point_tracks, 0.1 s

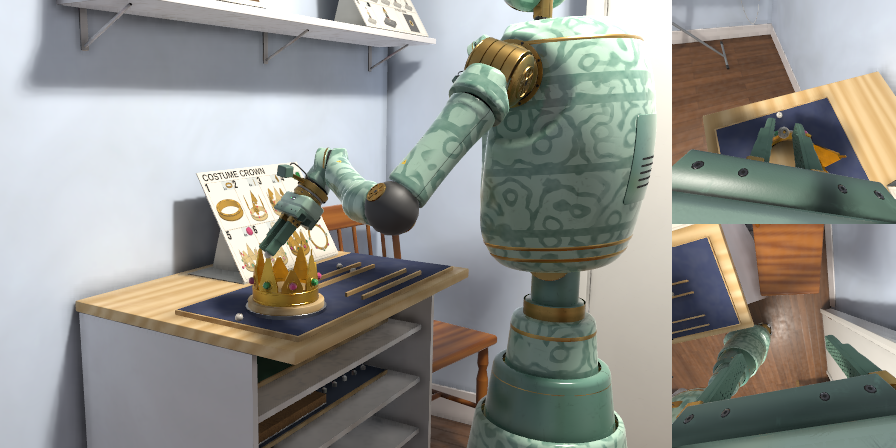R 408 -271 2016, 0 99 17, 54 -14 83, 110. L -133 46 1430, -60 78 -17, -45 -15 88, 25. Base. Camera 438, 0 -99 -17
0: (481.3, 83.3, 1.996)
1: (471.0, 127.4, 1.962)
2: (488.0, 126.1, 2.071)
10: (304.6, 199.3, 1.451)
11: (264.1, 244.0, 1.450)
12: (272.6, 248.1, 1.410)
base: (0.000, 0.000, 0.000)

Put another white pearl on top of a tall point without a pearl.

10: (298.8, 192.1, 1.443)
11: (261.0, 239.4, 1.445)
12: (269.5, 243.3, 1.405)
